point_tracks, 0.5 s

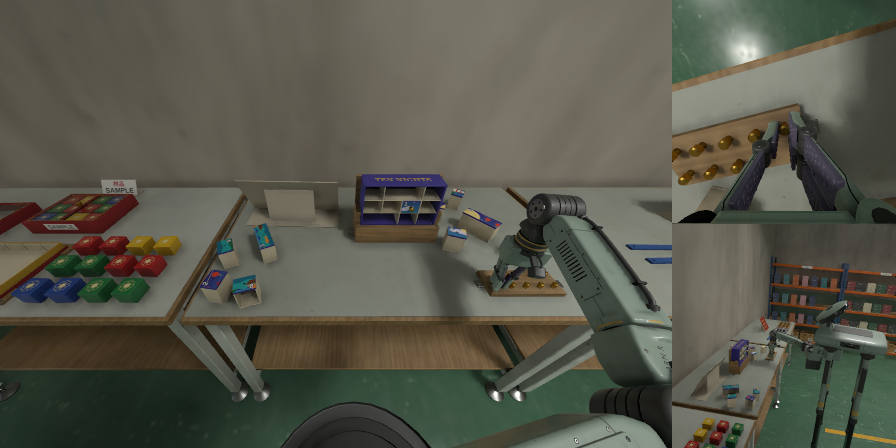R 462 163 627, 0 78 62, -97 -16 20, 11. Base. Head 11 39. Camera 558, 0 -78 -63
0: (522.3, 251.0, 0.553)
1: (506.1, 282.4, 0.624)
2: (493.7, 280.0, 0.631)
base: (0.000, 0.000, 0.000)
head: (0.197, 0.679)

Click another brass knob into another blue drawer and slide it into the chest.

0: (514.6, 238.8, 0.524)
1: (496.2, 272.5, 0.598)
2: (487.9, 271.1, 0.601)
